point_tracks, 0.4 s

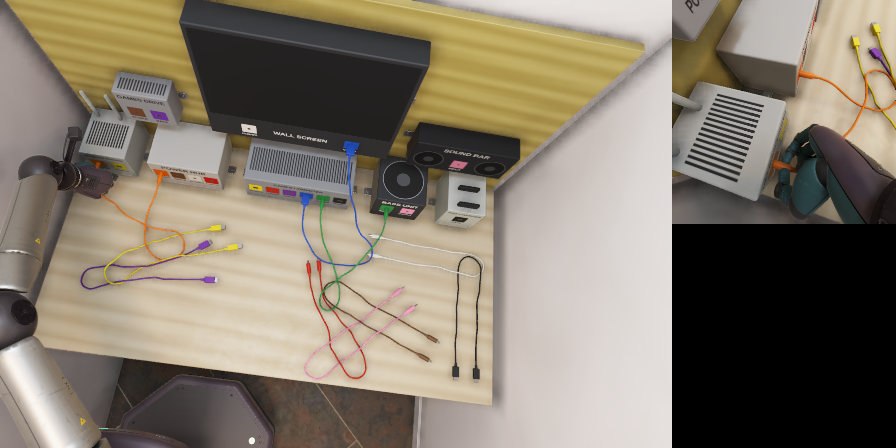R -623 -143 1148, -50 -31 81, 74 34 58, 0, tips 16 37 105, 18 56 108, 7 45 63, -10 43 56, -22 42 51. Base. Camera 1158, 11 -31 -94
0: (98.0, 178.5, 1.051)
1: (91.1, 166.3, 1.142)
2: (99.2, 169.5, 1.154)
3: (0.016, 0.037, 0.105)
4: (0.018, 0.056, 0.108)
5: (0.007, 0.045, 0.063)
6: (-0.010, 0.043, 0.056)
7: (-0.022, 0.042, 0.051)
base: (0.000, 0.000, 0.000)

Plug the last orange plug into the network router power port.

0: (98.4, 178.0, 1.052)
1: (91.5, 165.7, 1.144)
2: (99.6, 168.8, 1.155)
3: (0.016, 0.034, 0.105)
4: (0.019, 0.058, 0.108)
6: (-0.011, 0.043, 0.055)
7: (-0.021, 0.042, 0.051)
base: (0.000, 0.000, -0.001)
